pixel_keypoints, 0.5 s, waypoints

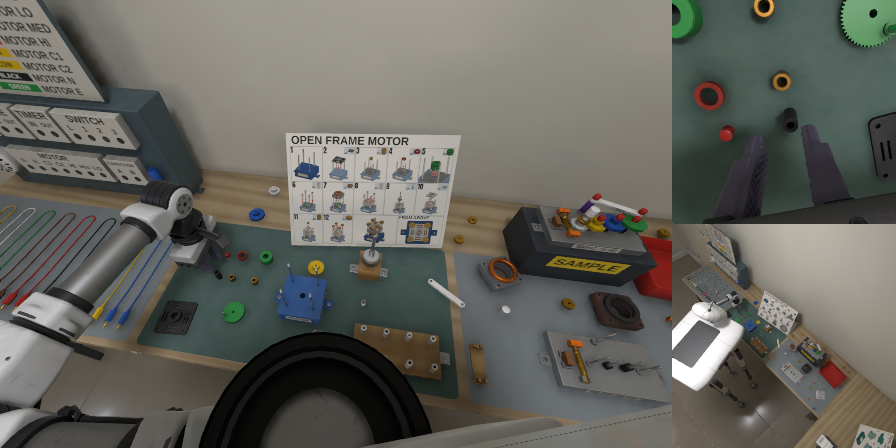R -302 94 683, 1 61 79, -15 78 -61, 28. Base. Head -9 52. Camera 664, 0 -61 -79

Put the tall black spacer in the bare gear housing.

R362533547384559540377584542 E500500
